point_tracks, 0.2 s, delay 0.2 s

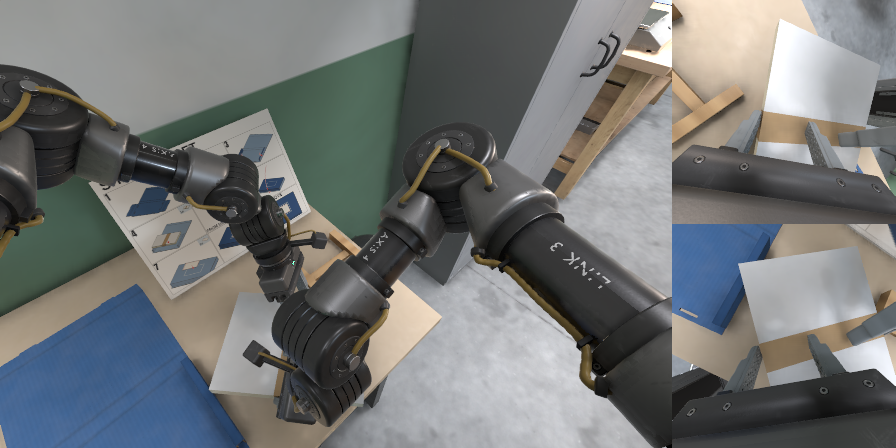R -87 263 567, -39 37 84, 14 -88 45, 65. L -68 163 657, 31 81 49, -11 55 -83, 62. Base. Head 0 48. Camera 1510, 0 -67 -74
0: (306.7, 377.2, 0.466)
1: (279.4, 403.6, 0.548)
2: (289.5, 349.9, 0.587)
10: (277.0, 259.3, 0.598)
11: (296.8, 321.2, 0.623)
12: (305.0, 290.1, 0.691)
base: (0.000, 0.000, 0.000)
head: (-0.001, 0.839)

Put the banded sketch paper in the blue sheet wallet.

0: (307.3, 374.3, 0.468)
1: (280.4, 397.7, 0.553)
2: (290.1, 346.8, 0.588)
10: (276.9, 261.2, 0.595)
11: (296.4, 323.5, 0.619)
12: (304.6, 293.9, 0.685)
base: (0.000, 0.000, 0.049)
